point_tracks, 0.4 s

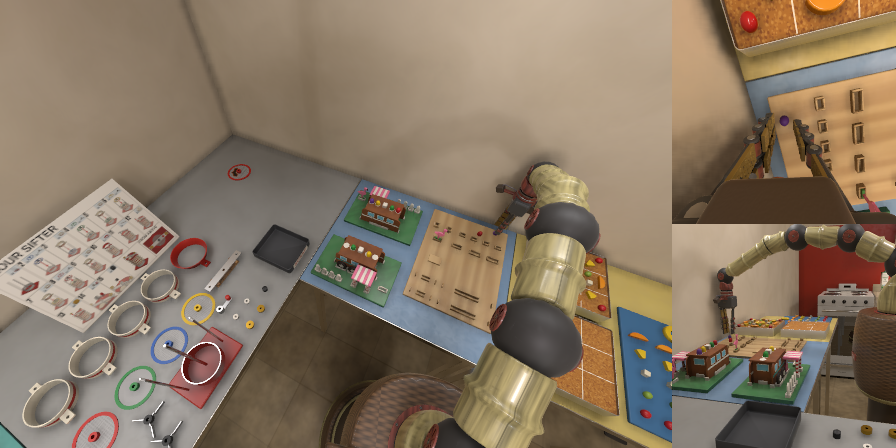R 643 12 1070, 1 59 81, -60 65 -47, 30. Base. Camera 935, 0 -59 -81
0: (516.0, 206.5, 0.973)
1: (501.9, 221.9, 1.081)
2: (497.9, 230.3, 1.058)
base: (0.000, 0.000, 0.000)

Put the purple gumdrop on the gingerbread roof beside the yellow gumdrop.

0: (512.3, 210.8, 0.992)
1: (498.8, 225.6, 1.101)
2: (494.8, 233.9, 1.078)
